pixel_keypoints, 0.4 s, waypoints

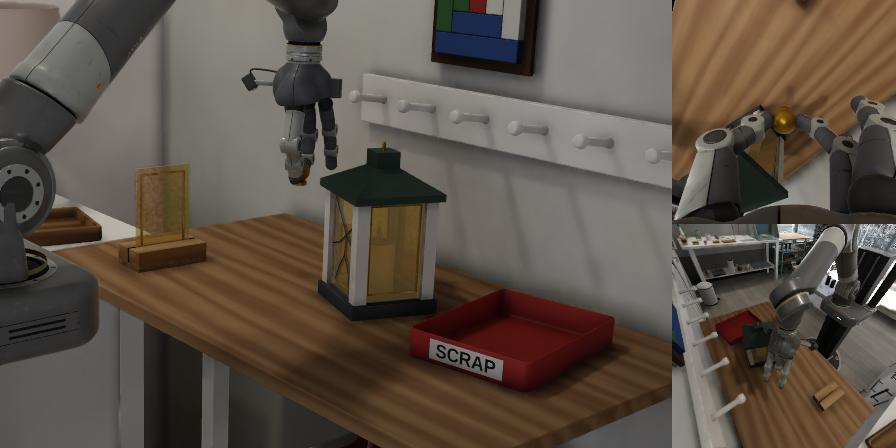R -60 -95 1825, -4 97 24, 24 -22 94, 27, tips 0 -26 175, 30 95 176, 0 24 177, -30 94 176. Camera 561, 4 -97 -25

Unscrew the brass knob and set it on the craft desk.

R468362528467468532464461523t500515495i500500500m500476491r500500500
